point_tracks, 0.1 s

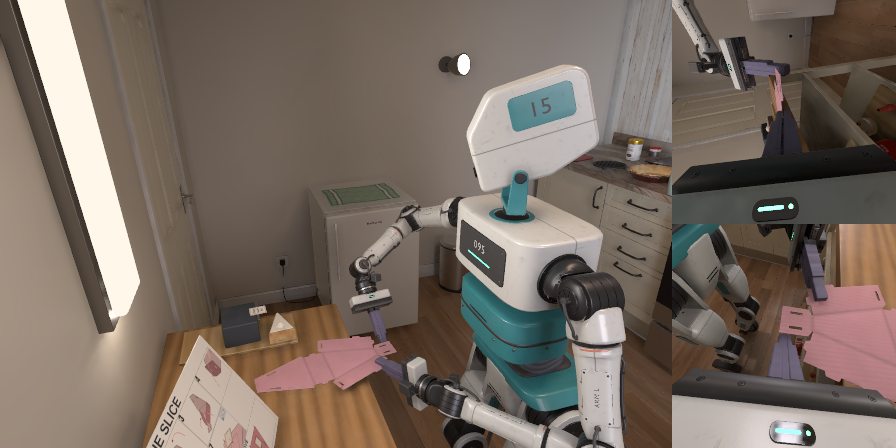R 151 377 1323, 27 89 -36, -94 17 -28, 0. L 128 397 1213, -57 -8 82, 18 96 22, 1. Base. Camera 846, -6 -92 -38
0: (371.7, 306.7, 1.366)
1: (386.2, 343.0, 1.326)
2: (380.4, 344.6, 1.321)
10: (409.7, 378.0, 1.114)
11: (380.5, 365.1, 1.215)
12: (379.3, 358.6, 1.210)
base: (0.000, 0.000, 0.000)

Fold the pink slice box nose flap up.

0: (372.6, 304.0, 1.347)
1: (387.4, 340.7, 1.307)
2: (381.4, 342.4, 1.301)
10: (409.9, 378.1, 1.114)
11: (380.6, 365.1, 1.215)
12: (379.5, 358.8, 1.210)
